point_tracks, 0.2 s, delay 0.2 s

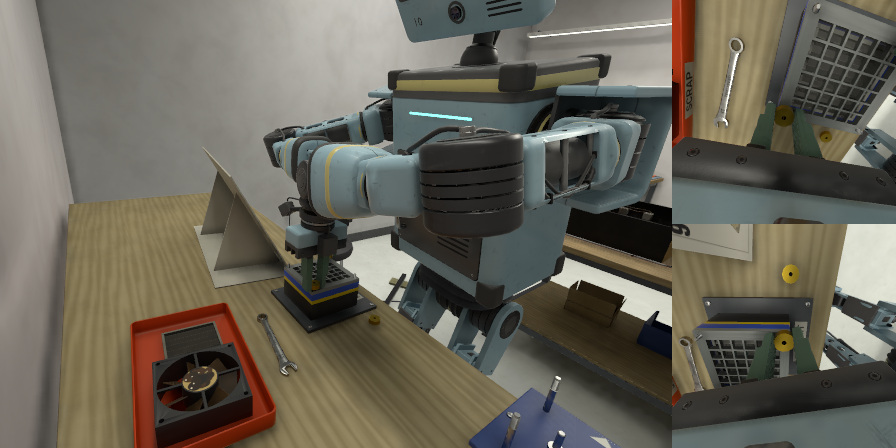R -19 69 812, -7 94 34, 65 -21 73, 22. L -44 116 673, -8 94 34, 79 -15 59, 22. Base. Camera 432, 8 -94 -34
0: (330.4, 203.8, 0.772)
1: (320.8, 254.3, 0.797)
2: (332.7, 249.5, 0.828)
10: (316.6, 224.9, 0.632)
11: (321.7, 278.7, 0.686)
12: (304.0, 284.1, 0.661)
base: (0.000, 0.000, 0.000)

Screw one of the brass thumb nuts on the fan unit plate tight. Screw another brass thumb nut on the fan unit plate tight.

0: (330.9, 203.9, 0.772)
1: (325.2, 256.9, 0.786)
2: (329.5, 247.1, 0.839)
10: (316.6, 224.8, 0.632)
11: (318.5, 275.1, 0.699)
12: (306.6, 288.0, 0.648)
